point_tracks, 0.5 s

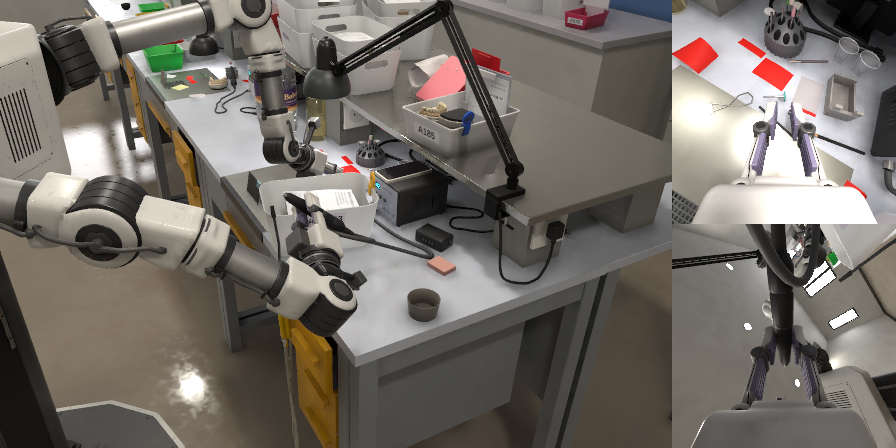R -50 -27 1022, -17 -66 73, -67 62 41, 20. L -6 -136 1566, 54 16 82, 81 17 -57, 17. Camera 738, -1 -85 -52
0: (315.6, 256.7, 0.934)
1: (312.7, 199.1, 1.014)
2: (297.4, 214.2, 1.030)
10: (305.4, 158.5, 1.467)
11: (338.4, 171.0, 1.555)
12: (326.9, 169.3, 1.576)

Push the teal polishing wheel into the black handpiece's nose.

0: (315.6, 256.6, 0.934)
1: (308.8, 202.8, 1.018)
2: (301.1, 210.4, 1.026)
10: (313.1, 160.0, 1.482)
11: (344.0, 172.5, 1.573)
12: (332.4, 170.1, 1.593)
